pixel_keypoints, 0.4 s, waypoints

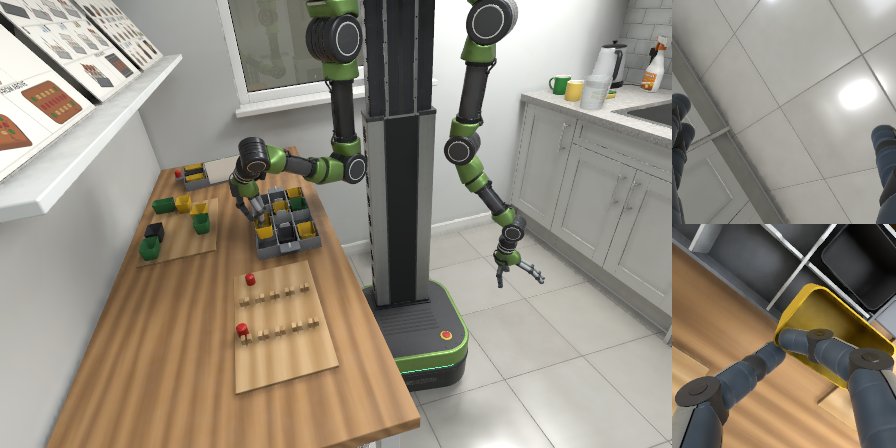R -258 -19 1147, 8 81 59, 85 25 -47, 12, tips 0 -8 145, 12 5 144, -12 37 147. L 691 217 1398, 52 82 23, -70 26 66, 126, tips 0 75 145, 12 -74 147, -12 -74 147. Base. Camera 1539, -10 -84 -53

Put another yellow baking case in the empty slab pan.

R408443507414491504420494508t500501499i500497499m500500500 L668546500662589500702580500 B500500500
